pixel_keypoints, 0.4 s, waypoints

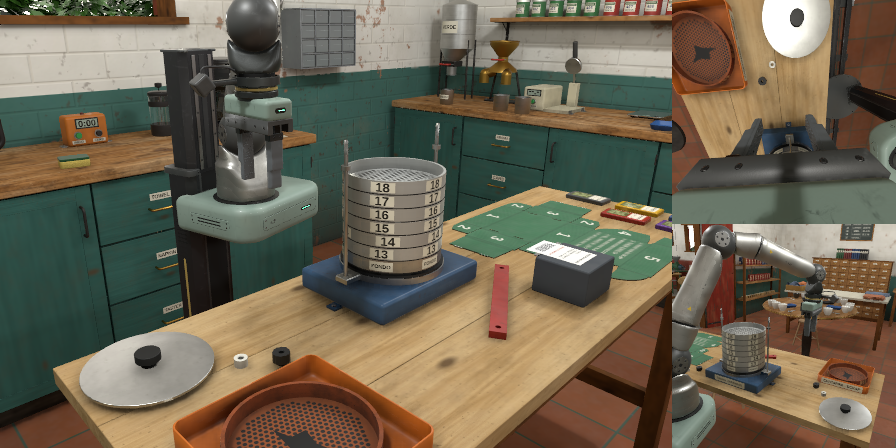R -117 -75 863, 0 94 34, -68 -25 69, 60. Base. Camera 512, 0 -94 -34

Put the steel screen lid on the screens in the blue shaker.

R359386475379513475352492476 B500500500
